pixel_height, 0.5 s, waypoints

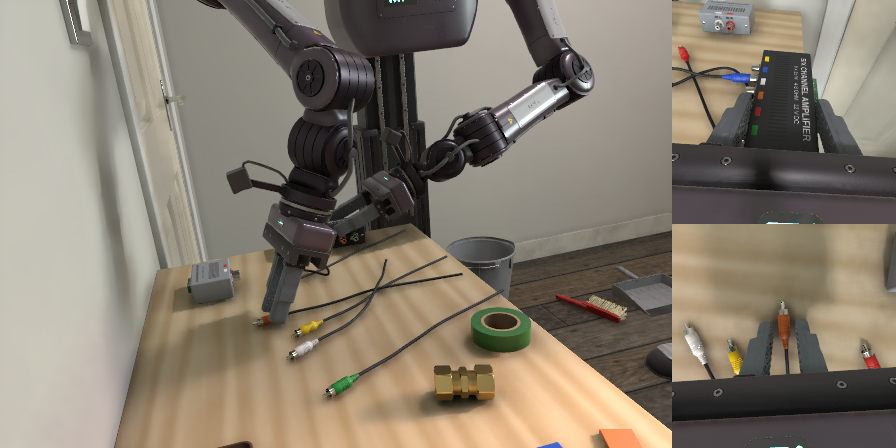R -109 298 585, -39 90 -17, -40 0 92, 21. L -27 281 841, -91 36 -22, -23 1 97, 60. Camera 317, -4 32 95, 99 11 0

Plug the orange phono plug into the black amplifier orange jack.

R275311013500500500479 L340232017502498496490
